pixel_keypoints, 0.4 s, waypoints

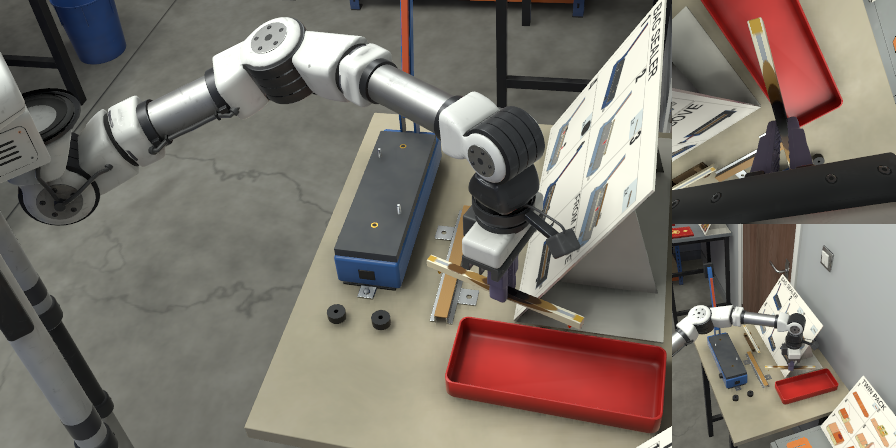R 205 76 1057, 13 71 69, -58 62 -53, 11. Base. Camera 941, -14 -71 -69

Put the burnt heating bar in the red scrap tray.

R721554475718646476715665479 B500500500
